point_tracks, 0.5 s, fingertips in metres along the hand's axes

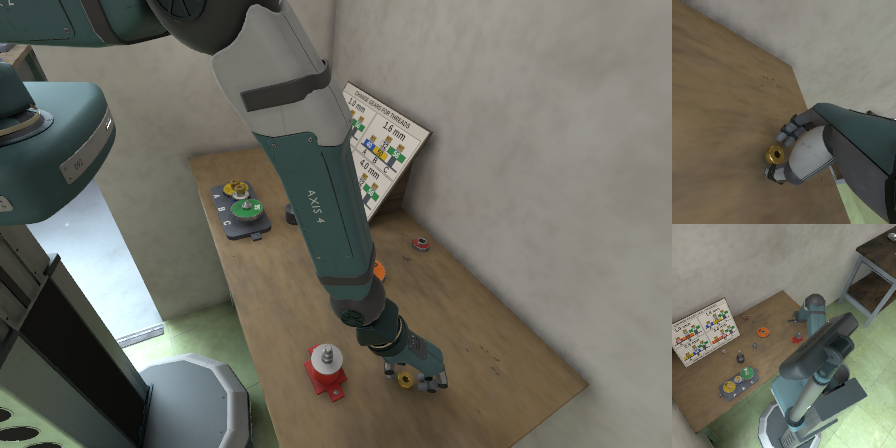R 126 270 551, -8 77 64, 97 20 -12, 39, tips 15 20 125, 23 73 125, 7 74 125. Base. Camera 571, 8 -77 -64
0: (424.4, 340.1, 0.475)
1: (390.0, 371.9, 0.555)
2: (423.4, 380.5, 0.548)
3 thumb: (0.015, 0.020, 0.125)
4 index: (0.023, 0.073, 0.125)
5 middle: (0.007, 0.074, 0.125)
base: (0.000, 0.000, 0.000)

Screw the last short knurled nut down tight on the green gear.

0: (422.9, 342.8, 0.480)
1: (393.6, 375.2, 0.559)
2: (417.6, 381.4, 0.554)
3 thumb: (0.015, 0.028, 0.125)
4 index: (0.023, 0.064, 0.125)
5 middle: (0.007, 0.066, 0.125)
base: (0.000, 0.000, 0.001)
